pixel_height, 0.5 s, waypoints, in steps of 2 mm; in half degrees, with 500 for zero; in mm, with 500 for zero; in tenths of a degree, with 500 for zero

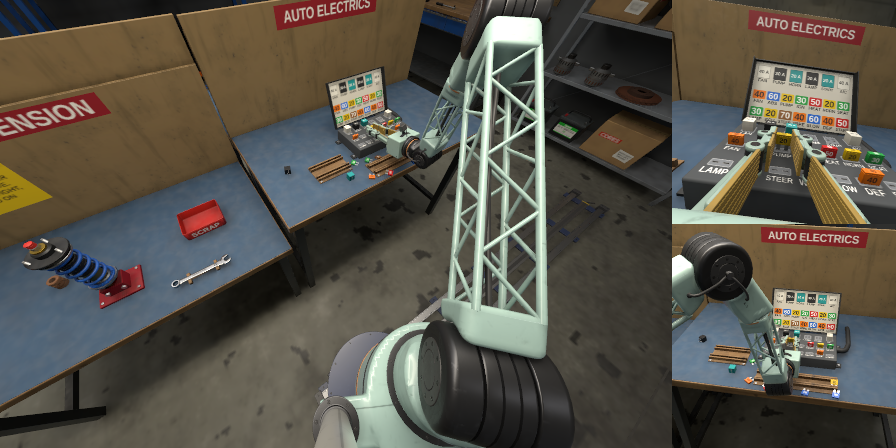R 185 645 1023, -54 17 82, 83 0 55, 28. Base. Camera 1585, 0 82 57, 100 0 0

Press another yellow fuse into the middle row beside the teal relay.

R372129465500501500490 B500500500
